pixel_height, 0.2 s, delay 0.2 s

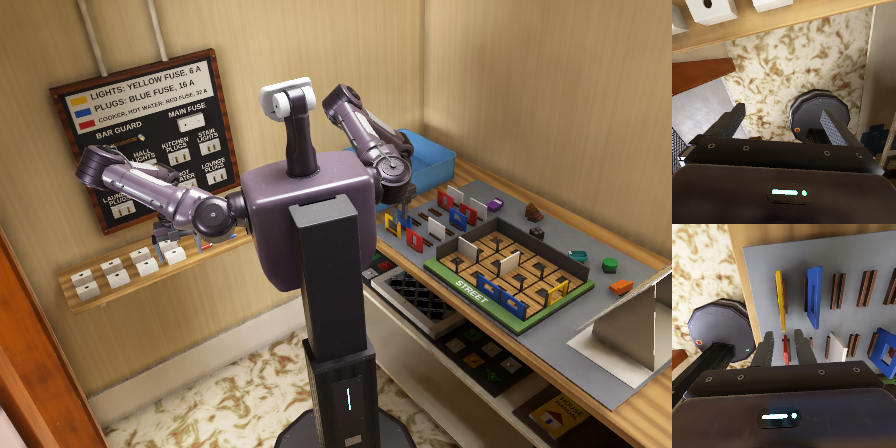R 137 1093 1637, 0 100 0, 83 0 55, 29. L -578 1038 1434, 0 100 0, 95 0 30, 110. Base. Camera 1189, -4 56 83, 100 8 0

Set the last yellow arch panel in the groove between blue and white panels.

R392222054500500500500 L180252150 B500500500
